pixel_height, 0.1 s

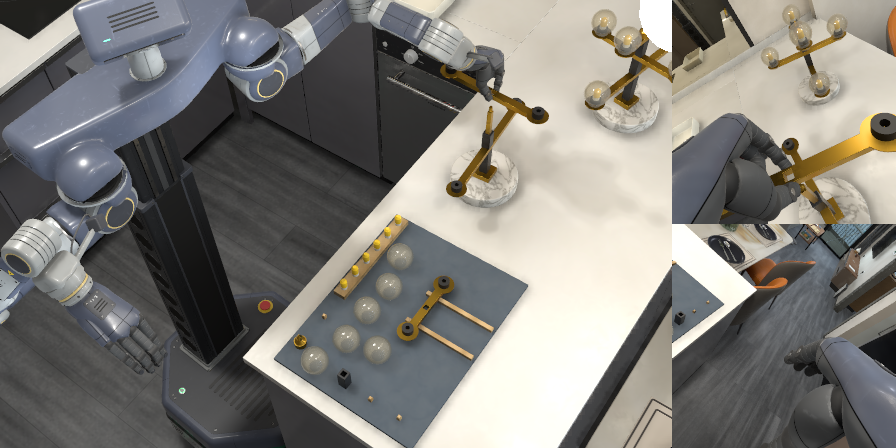R -431 1222 683, 0 100 0, 85 -1 -52, 96, tips 15 -12 123, 21 106 124, 4 106 125, -13 107 122, -28 104 102. L 232 1306 1293, 16 98 -12, -63 1 -78, 3, tips 15 -35 124, 16 -61 125, 7 -45 63, -10 -43 56, -22 -41 51. Base. Camera 1614, -6 80 59, 100 8 0

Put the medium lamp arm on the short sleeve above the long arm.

R132339392500500500500 L492087301500492500497t505467484i506533483m500500500r500500500l501501501 B500500500
